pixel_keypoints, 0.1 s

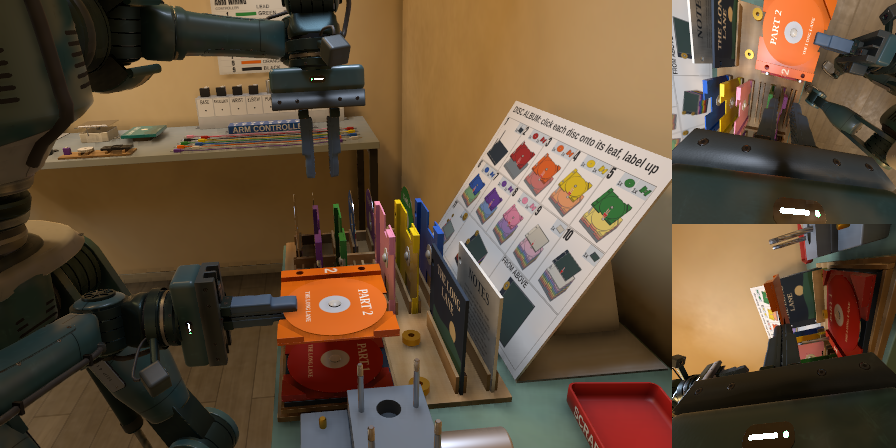R -56 97 571, 100 -7 5, 5 92 40, 0. L -17 -72 627, 5 97 25, -100 7 -4, 18. Base. Camera 421, -5 -92 -39

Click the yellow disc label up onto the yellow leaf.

R347633509450607507451634510 L473271547465413550494410550 B500500500
